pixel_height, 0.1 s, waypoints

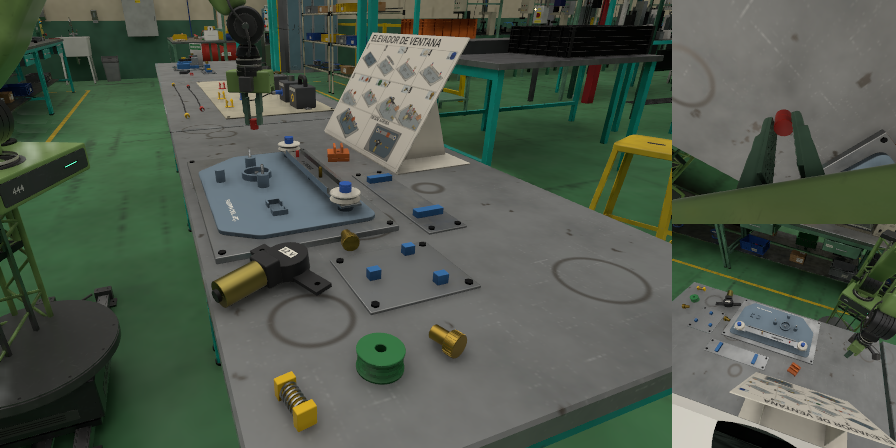R -218 256 1174, 0 100 0, 99 0 -15, 20. Base. Camera 301, 0 42 91, 100 1 0

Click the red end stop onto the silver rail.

R253113077500501500480 B501500500
